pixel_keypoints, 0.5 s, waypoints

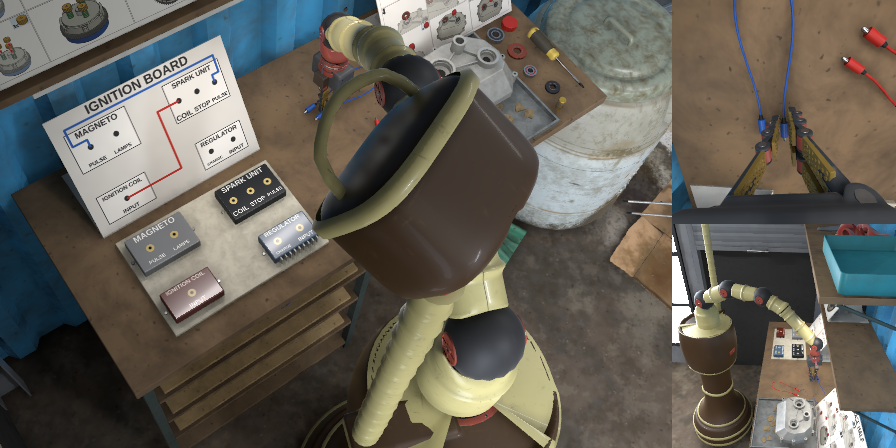R -23 -282 1931, -11 47 88, 69 67 -27, 11. Base. Camera 1619, 8 -46 -89

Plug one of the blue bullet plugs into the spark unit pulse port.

R471290435472320444480327445 B500500500
